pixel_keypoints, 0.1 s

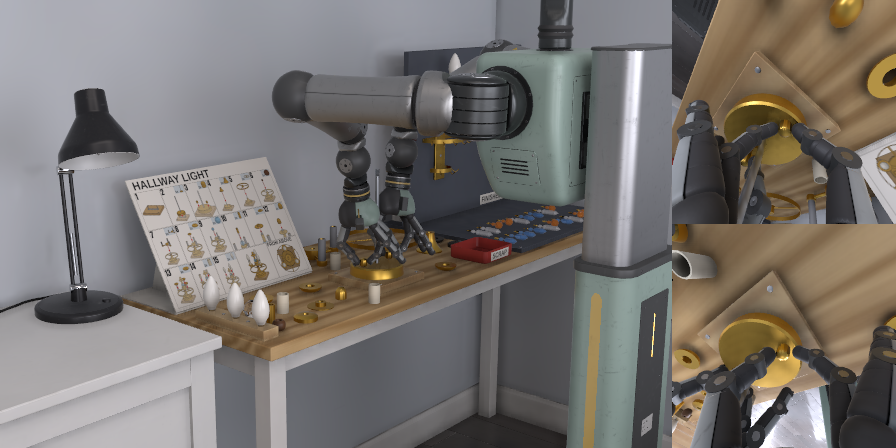R 126 61 2256, -11 99 11, 94 7 34, 19, tips 0 -19 145, 23 97 134, 0 17 146, -23 97 134. L 63 78 2186, 11 93 35, -99 8 10, 15, tips 0 18 145, 23 -88 141, 0 -14 145, -23 -79 144. Base. Camera 630, 0 -97 -23

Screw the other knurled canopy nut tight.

R558462500546536500559538499t500500500i500505495m500499500r500505495 L521476500518550500536549500t500499500i500486489m500498501r500477485 B500500500
